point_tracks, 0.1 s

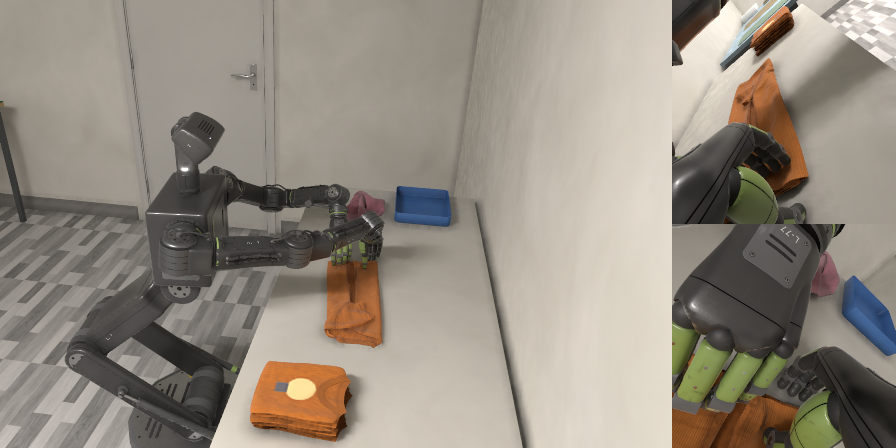R 100 127 1958, -3 90 44, 11 -44 89, 44, tips 14 18 124, 21 77 125, 3 76 125, -13 77 122, -27 79 110. L -4 117 1964, -2 93 36, -8 -36 93, 44, tips 15 -17 124, 21 -76 126, 4 -77 126, -13 -77 122, -28 -79 110. Base. Camera 1827, 4 -88 -47
0: (366.0, 228.9, 1.905)
1: (363.5, 264.8, 1.930)
2: (364.7, 255.6, 1.987)
3: (0.014, 0.018, 0.124)
4: (0.021, 0.077, 0.125)
5: (0.003, 0.076, 0.125)
6: (-0.013, 0.077, 0.122)
7: (-0.027, 0.079, 0.110)
10: (334.6, 224.6, 1.920)
11: (333.0, 253.2, 1.993)
12: (334.4, 261.1, 1.934)
13: (0.015, -0.017, 0.124)
14: (0.021, -0.076, 0.126)
15: (0.004, -0.077, 0.126)
16: (-0.013, -0.077, 0.122)
17: (-0.028, -0.079, 0.110)
base: (0.000, 0.000, 0.000)

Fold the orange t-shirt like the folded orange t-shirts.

0: (366.2, 230.0, 1.906)
1: (363.6, 265.4, 1.933)
2: (364.7, 256.9, 1.985)
3: (0.015, 0.024, 0.124)
4: (0.021, 0.073, 0.125)
5: (0.004, 0.074, 0.125)
6: (-0.013, 0.071, 0.122)
7: (-0.027, 0.073, 0.110)
10: (334.5, 225.6, 1.921)
11: (333.0, 254.7, 1.991)
12: (334.2, 261.7, 1.937)
13: (0.015, -0.023, 0.124)
14: (0.021, -0.072, 0.125)
15: (0.004, -0.074, 0.125)
16: (-0.013, -0.070, 0.122)
17: (-0.028, -0.072, 0.110)
